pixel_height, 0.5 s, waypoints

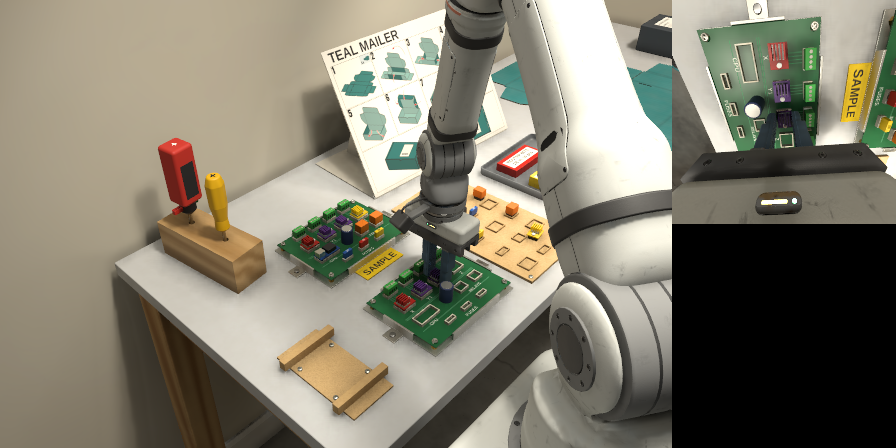R 137 684 793, 0 100 1, -70 0 71, 22. Base. Camera 715, -2 59 81, 100 4 0

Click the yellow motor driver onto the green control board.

R437264045500500500500
